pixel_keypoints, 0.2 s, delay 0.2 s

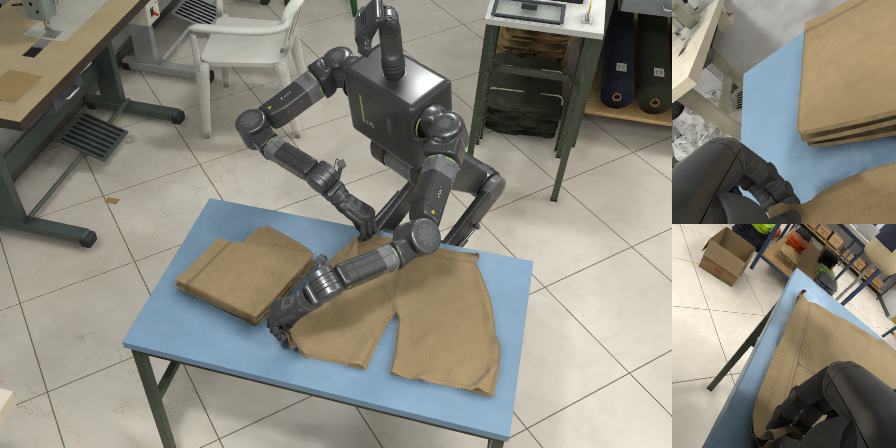R 79 23 2177, 7 73 67, 93 18 -30, 0, tips 13 47 121, 23 56 125, 2 58 125, -13 52 122, -28 53 110. L -127 265 1892, 1 72 70, 100 4 -5, 0, tips 18 -45 122, 22 -58 126, 5 -54 124, -12 -49 122, -28 -51 109. Base. Camera 1565, -1 -72 -70

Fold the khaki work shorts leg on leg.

R526457494525503494531505494t508533479i496476488m502487494r500500500l500500500 L455593482460641482453641482t504466478i497528487m500510495r500500500l500499500 B500500500
